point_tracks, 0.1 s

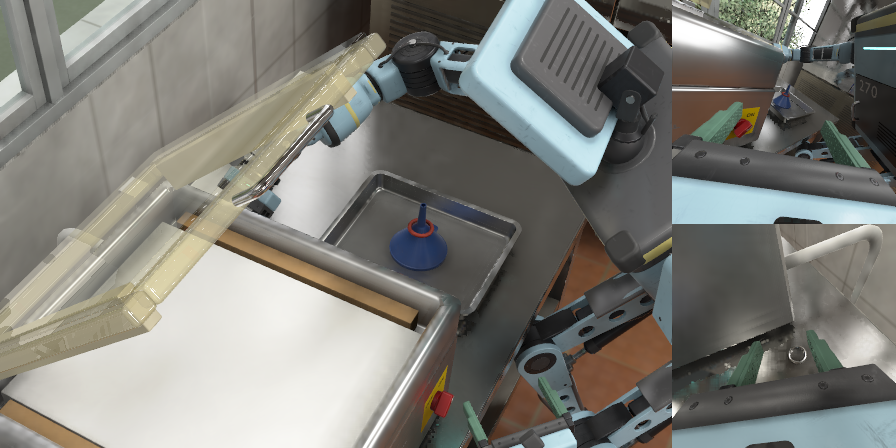R -219 20 1927, -57 82 -7, -75 -49 44, 61. L 255 262 1518, -28 -64 72, 95 -29 11, 110. Camera 2039, 2 -70 -72
0: (255.7, 182.1, 1.935)
1: (234.6, 244.4, 1.908)
2: (204.4, 223.4, 1.945)
10: (539.8, 462.7, 1.432)
11: (546.2, 384.7, 1.526)
12: (465.2, 411.3, 1.511)

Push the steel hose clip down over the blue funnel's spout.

0: (250.7, 194.3, 1.953)
1: (228.6, 255.9, 1.928)
2: (199.6, 234.2, 1.965)
10: (539.9, 462.7, 1.432)
11: (546.3, 384.6, 1.526)
12: (465.2, 411.3, 1.511)
